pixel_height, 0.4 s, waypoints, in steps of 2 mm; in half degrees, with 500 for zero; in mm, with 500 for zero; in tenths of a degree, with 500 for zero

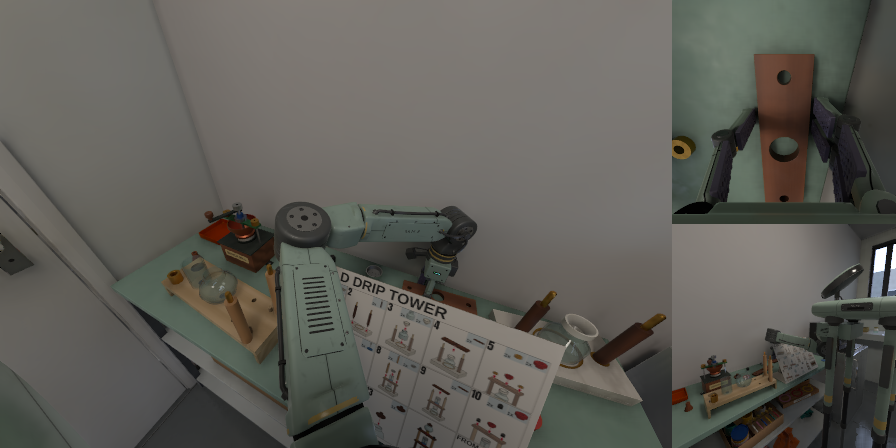R 265 548 433, -5 100 2, 38 0 93, 63. Base. Camera 1347, 0 57 82, 100 0 0

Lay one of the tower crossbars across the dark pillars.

R424290400500499501475 B500500500
